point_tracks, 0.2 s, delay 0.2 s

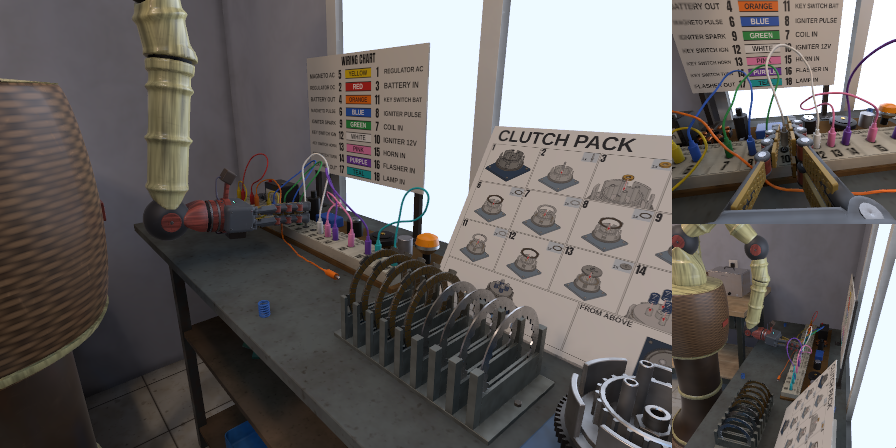R -81 -29 912, 84 -7 53, 53 25 -81, 11. Camera 330, -3 -95 -31
0: (246.9, 213.0, 0.848)
1: (295.3, 208.4, 0.925)
2: (301.8, 211.6, 0.900)

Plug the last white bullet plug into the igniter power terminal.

0: (246.3, 219.4, 0.850)
1: (295.8, 214.9, 0.922)
2: (299.9, 217.0, 0.906)
